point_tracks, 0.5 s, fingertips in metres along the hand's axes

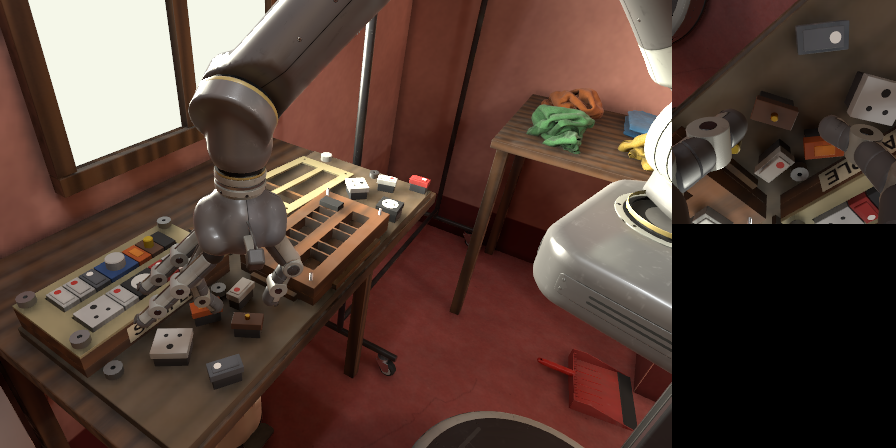R -131 101 633, -10 82 56, -95 8 -29, 54, tips 0 -40 176, 30 125 157, 0 37 178, -30 125 157. Camera 566, 7 -82 -57
0: (240.3, 224.8, 0.566)
1: (267.8, 292.1, 0.644)
2: (214.4, 298.6, 0.622)
3 thumb: (0.000, -0.040, 0.176)
4 index: (0.030, 0.125, 0.157)
5 middle: (0.000, 0.037, 0.178)
6 ring: (-0.030, 0.125, 0.157)

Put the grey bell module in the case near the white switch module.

0: (217.2, 268.4, 0.521)
1: (249.1, 332.5, 0.602)
2: (191.7, 347.6, 0.572)
4 index: (0.030, 0.124, 0.158)
6 ring: (-0.030, 0.124, 0.158)
